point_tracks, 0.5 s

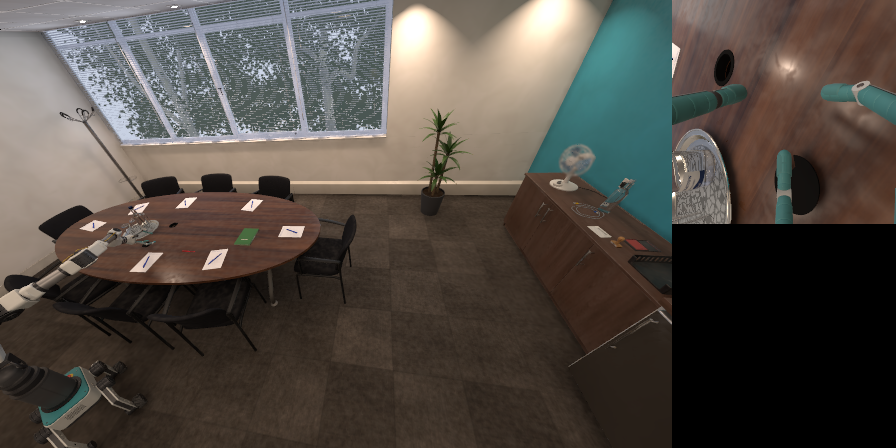R -1658 131 2007, 24 0 97, -8 100 2, 77, tips 0 -45 199, 39 23 200, -39 23 200. Base. Camera 1298, -9 -77 -63
0: (135.2, 238.4, 1.891)
1: (150.4, 232.2, 2.007)
2: (149.6, 243.0, 2.008)
3: (0.000, -0.045, 0.199)
4: (0.039, 0.023, 0.200)
5: (-0.039, 0.023, 0.200)
base: (0.000, 0.000, 0.000)

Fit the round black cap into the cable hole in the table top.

0: (129.1, 241.4, 1.912)
1: (143.4, 232.8, 2.024)
2: (144.1, 245.6, 2.035)
3: (0.000, -0.055, 0.199)
4: (0.048, 0.028, 0.200)
5: (-0.047, 0.028, 0.200)
